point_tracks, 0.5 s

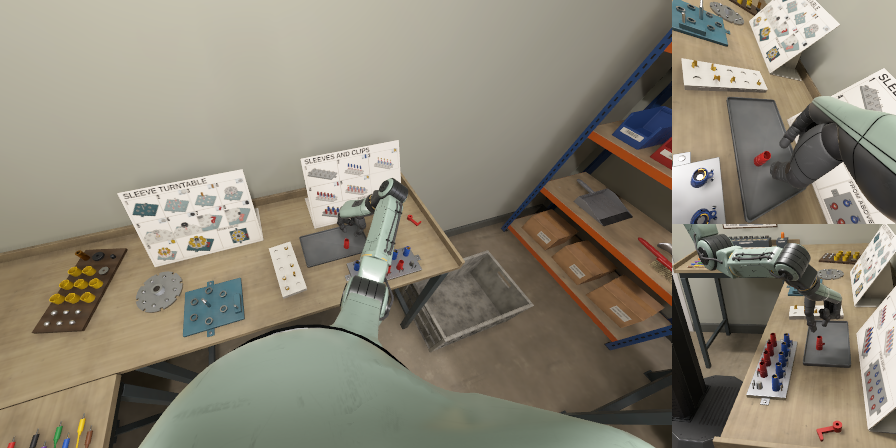R 56 26 964, 1 64 77, -90 -33 29, 14, tips 19 33 149, 21 80 150, 8 52 89, -13 49 79. Base. Head -17 52. Camera 884, 0 -62 -79
0: (350.8, 208.3, 0.872)
1: (353.8, 231.5, 0.959)
2: (345.5, 228.4, 0.969)
3: (0.019, 0.033, 0.149)
4: (0.021, 0.080, 0.150)
5: (0.008, 0.052, 0.089)
6: (-0.013, 0.049, 0.079)
base: (0.000, 0.000, 0.000)
head: (-0.298, 0.908)

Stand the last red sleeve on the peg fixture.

0: (349.6, 212.9, 0.887)
1: (351.3, 233.8, 0.979)
2: (342.9, 231.5, 0.985)
3: (0.019, 0.033, 0.148)
4: (0.020, 0.080, 0.150)
5: (0.008, 0.053, 0.090)
